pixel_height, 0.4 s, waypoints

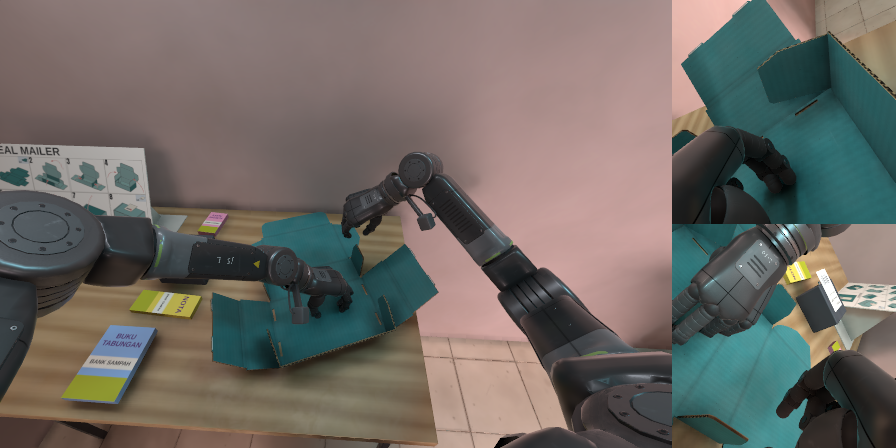R 55 487 495, -7 95 29, -97 0 -23, 15, tips 15 25 125, 16 68 126, 6 44 74, -10 40 66, -21 39 60. L -11 596 352, 0 100 0, -92 0 -39, 42, tips 15 -17 124, 24 -73 125, 6 -75 125, -10 -40 66, -22 -39 60. Base. Camera 613, 0 68 73, 100 0 0

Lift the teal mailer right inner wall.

R354243083501500500488t500507498i500493498m500500499r500500499l500500499 L328312004500500500501t500497501i500496501m500498501r500500500l500500500 B500500500
